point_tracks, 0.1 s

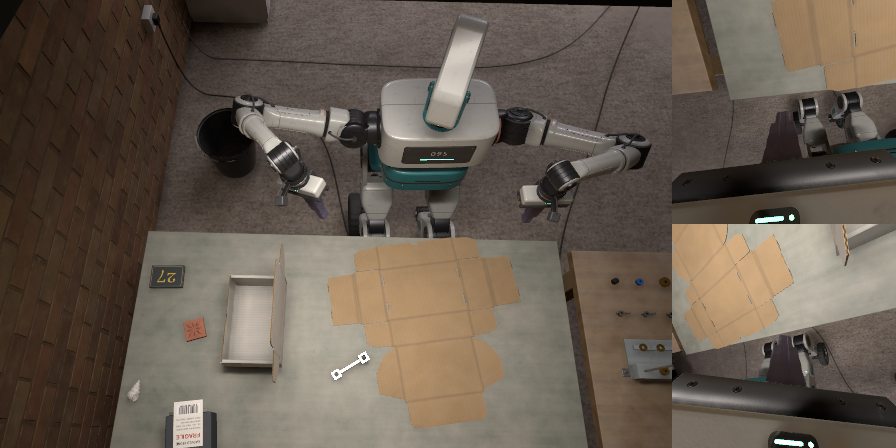R -37 -30 1432, 35 50 79, -81 -26 52, 0. L 557 -18 1503, -1 39 92, -100 2 -1, 0. Base. Camera 1518, 1 -39 -92
0: (304.6, 188.6, 1.336)
1: (324.5, 213.2, 1.427)
2: (318.7, 211.4, 1.437)
10: (540.8, 199.0, 1.392)
11: (522.0, 216.8, 1.503)
12: (528.8, 216.7, 1.503)
base: (0.000, 0.000, 0.000)

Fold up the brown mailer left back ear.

0: (303.3, 193.3, 1.351)
1: (326.4, 216.3, 1.438)
2: (320.8, 214.7, 1.450)
10: (540.8, 199.1, 1.392)
11: (522.0, 216.9, 1.502)
12: (528.9, 216.7, 1.503)
